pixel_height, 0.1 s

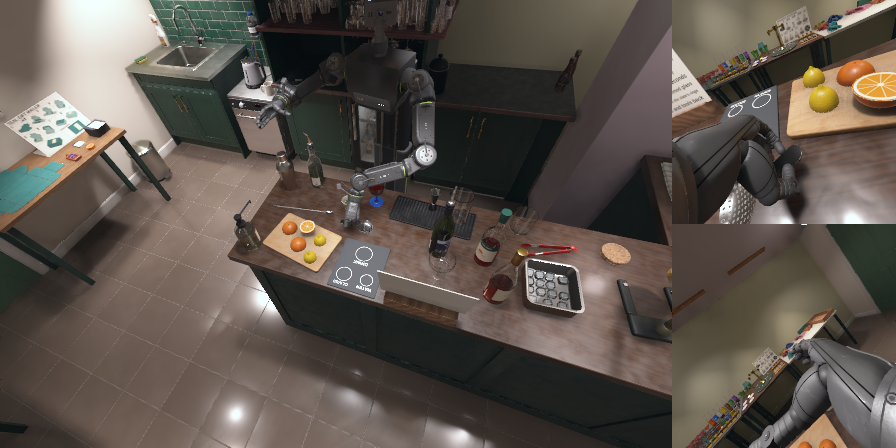R -321 699 1093, 32 10 -94, -95 0 -33, 81, tips 13 -23 96, 17 101 97, 3 102 98, -11 102 95, -23 96 79. L -71 1101 862, -29 96 4, 9 -1 100, 8, tips 14 -24 90, 15 -53 91, 5 -37 57, -8 -35 51, -18 -34 46. Base. Camera 1141, -8 79 61, 99 10 0

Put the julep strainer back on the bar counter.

R273119442500500500500t500499500i500501500m500501500r500499500l499502497 L345225018499497482492t500498499i501504498m500500499r500500499l500500500 B500500500
